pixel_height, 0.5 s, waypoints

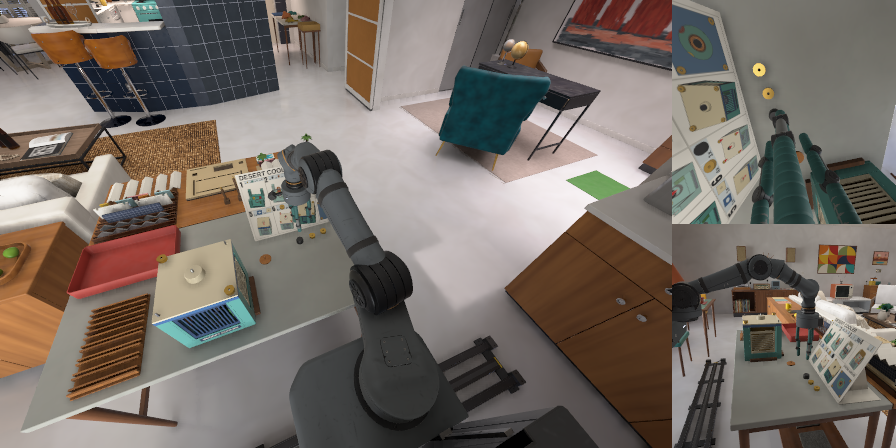R -143 735 675, 0 100 -2, 81 -1 -58, 49. Base. Camera 874, 0 74 67, 100 0 0

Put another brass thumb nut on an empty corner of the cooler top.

R310228063501448501500
